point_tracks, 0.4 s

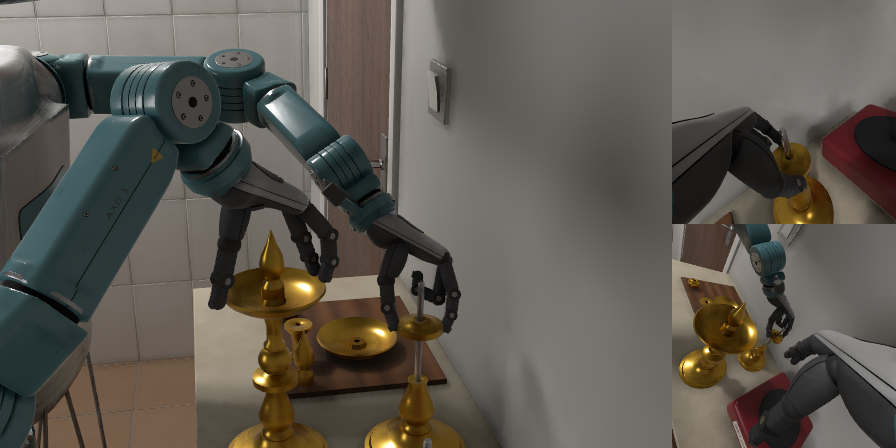R -65 57 797, 0 94 35, 79 -22 57, 96, tips 15 -12 123, 21 106 124, 4 106 125. L 103 120 993, -3 99 -16, -100 -2 8, 31, tips 15 -16 124, 15 -79 125, 6 -45 62. Base. Camera 648, 0 -94 -35
0: (265.4, 163.9, 0.755)
1: (218.0, 296.1, 0.764)
2: (316.5, 266.0, 0.830)
3: (0.015, -0.012, 0.123)
4: (0.021, 0.106, 0.124)
5: (0.004, 0.106, 0.125)
10: (419.5, 223.9, 1.012)
11: (397.7, 319.5, 0.995)
12: (439.1, 320.5, 0.991)
13: (0.015, -0.016, 0.124)
14: (0.015, -0.079, 0.125)
15: (0.006, -0.045, 0.062)
base: (0.000, 0.000, 0.000)

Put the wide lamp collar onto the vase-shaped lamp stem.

0: (264.9, 163.9, 0.755)
1: (217.5, 296.2, 0.764)
2: (316.1, 266.1, 0.830)
10: (417.7, 268.3, 1.033)
11: (402.7, 362.9, 1.015)
12: (430.8, 363.6, 1.012)
13: (0.017, -0.039, 0.119)
14: (0.017, -0.056, 0.121)
15: (0.006, -0.044, 0.063)
